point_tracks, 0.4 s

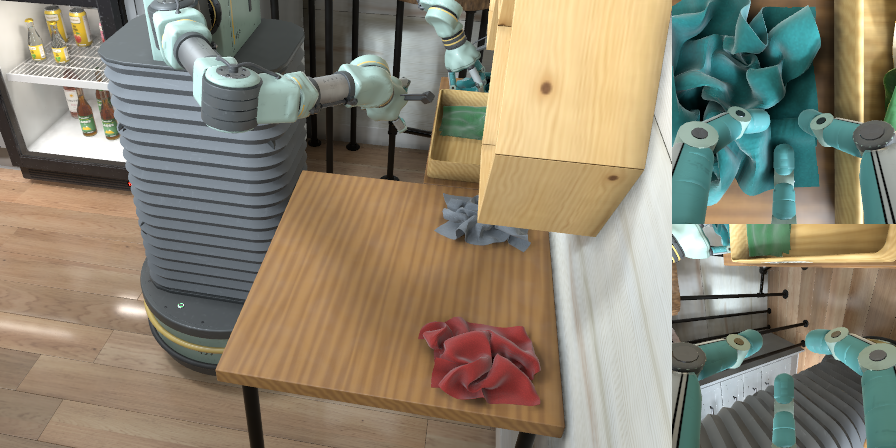R 126 -247 1432, 28 5 96, -54 83 11, 40, tips 0 -28 147, 24 14 147, -24 14 147. L 380 -354 1789, 45 76 47, 26 40 -88, 27, tips 0 22 147, 19 -11 147, -18 -11 146. Base. Camera 846, 0 -79 -62
0: (381.6, 95.7, 1.317)
1: (400.8, 96.9, 1.428)
2: (385.5, 120.6, 1.435)
3: (0.000, -0.028, 0.147)
4: (0.024, 0.014, 0.147)
5: (-0.024, 0.014, 0.147)
10: (459.3, 53.1, 1.732)
11: (479.2, 94.1, 1.768)
12: (471.4, 90.2, 1.810)
13: (0.000, 0.022, 0.147)
14: (0.019, -0.011, 0.147)
15: (-0.018, -0.011, 0.146)
base: (0.000, 0.000, 0.000)

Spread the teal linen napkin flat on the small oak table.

0: (381.7, 95.7, 1.317)
1: (400.9, 96.8, 1.428)
2: (385.4, 120.7, 1.435)
10: (452.6, 51.8, 1.737)
11: (471.2, 93.5, 1.774)
12: (463.1, 89.1, 1.818)
13: (0.000, 0.022, 0.146)
15: (-0.022, -0.013, 0.148)
